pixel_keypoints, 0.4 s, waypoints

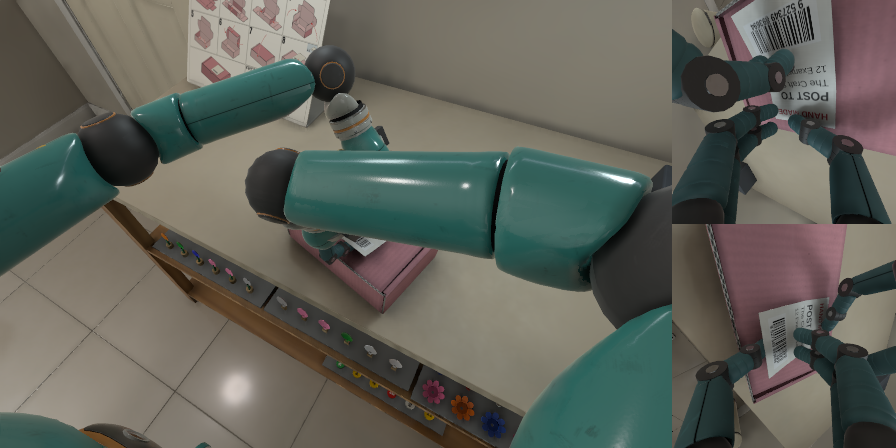R 33 17 554, 37 23 90, 59 -81 -4, 23, tips 0 -21 145, 12 18 146, -12 18 147. L 92 -25 587, 43 78 45, -41 -27 87, 11, tips 0 13 145, 12 -14 146, -12 -14 147. Base. Camera 1320, -4 -58 -81

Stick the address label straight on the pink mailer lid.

R491479493505538489524502498t500494501i500501500m500502500 L525385507546473516560482497t500513504i500500500m500499500
